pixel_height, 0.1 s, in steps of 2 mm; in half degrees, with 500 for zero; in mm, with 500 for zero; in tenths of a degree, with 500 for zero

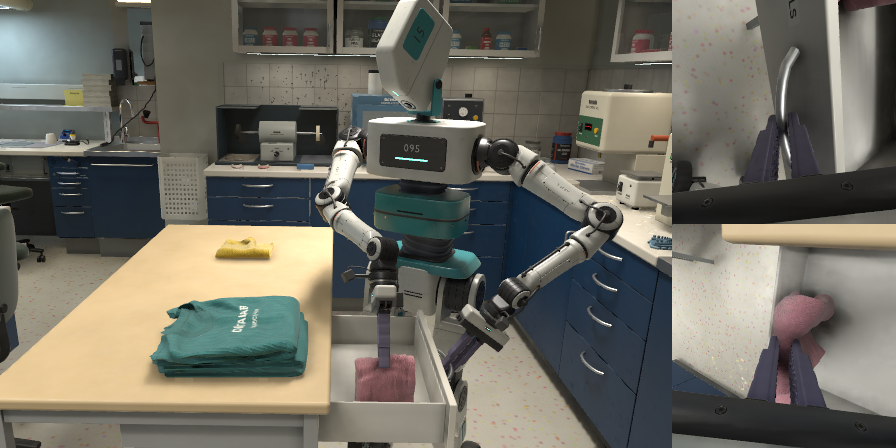R 118 625 1120, 0 86 -51, 0 51 86, 13. L 297 725 1276, -59 81 -1, -81 -59 0, 12. Base. Camera 1442, 0 26 97, 100 -2 0

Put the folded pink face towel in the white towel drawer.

R382359407500500500494 L447368358500500499489 B500500500
